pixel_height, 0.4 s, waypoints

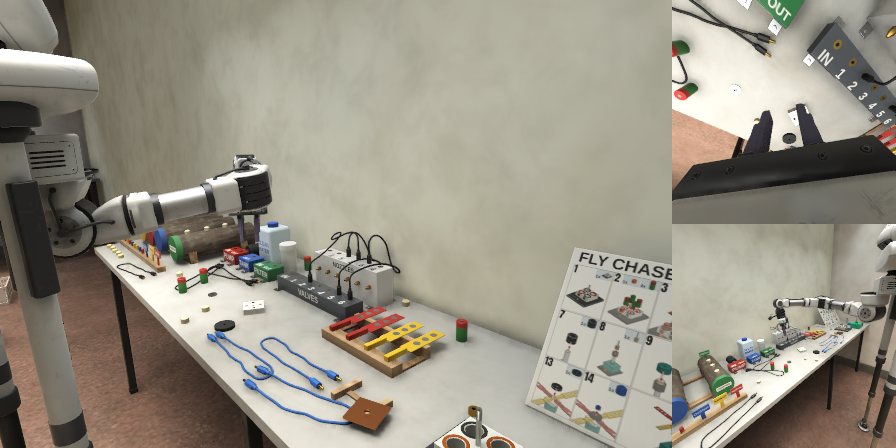R -280 326 1300, 0 99 -14, 100 0 -2, 34. Base. Camera 504, -1 22 98, 100 4 0

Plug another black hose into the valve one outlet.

R244245141470450494500 B500500500
